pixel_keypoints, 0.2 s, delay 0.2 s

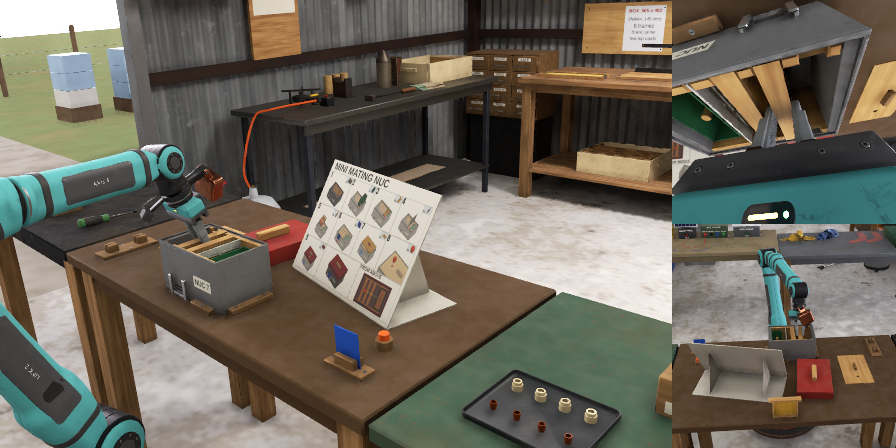R -326 38 1588, 30 78 54, -69 -21 69, 21. Base. Camera 673, -6 -94 -34

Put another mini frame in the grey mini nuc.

R345465500370526502363521499 B500500500
